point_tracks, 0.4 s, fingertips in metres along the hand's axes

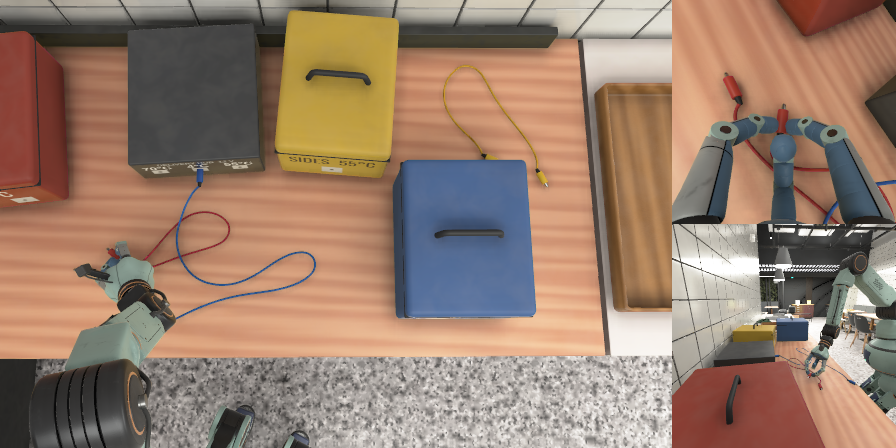R -439 67 1169, -47 -39 79, 79 -58 18, 15, tips 0 -16 142, 8 6 144, 18 -11 95. Base. Camera 1192, 2 -18 -98
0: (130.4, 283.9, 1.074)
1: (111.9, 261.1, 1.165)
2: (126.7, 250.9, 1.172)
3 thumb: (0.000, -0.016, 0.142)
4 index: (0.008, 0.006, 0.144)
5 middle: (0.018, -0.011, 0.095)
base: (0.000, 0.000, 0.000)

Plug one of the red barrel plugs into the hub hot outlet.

0: (133.3, 284.5, 1.090)
1: (117.9, 259.8, 1.183)
2: (126.3, 254.1, 1.187)
3 thumb: (0.000, -0.008, 0.139)
4 index: (0.003, -0.004, 0.140)
5 middle: (0.018, -0.011, 0.096)
